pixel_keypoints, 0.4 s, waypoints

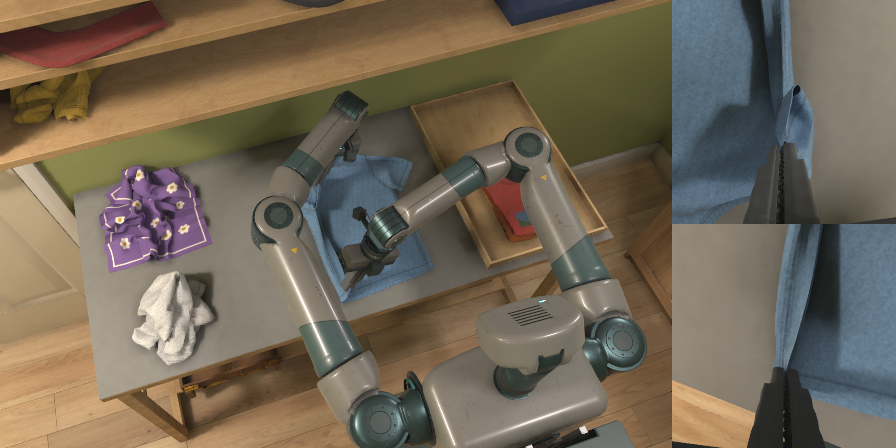R 30 149 1455, -32 55 77, 88 -12 46, 3. L -50 -117 1549, -31 56 77, -87 16 -47, 2. Base. Camera 2191, -1 -49 -87

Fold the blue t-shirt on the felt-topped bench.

R545550513515588504525586508 L524390529499433520508433524 B500500500
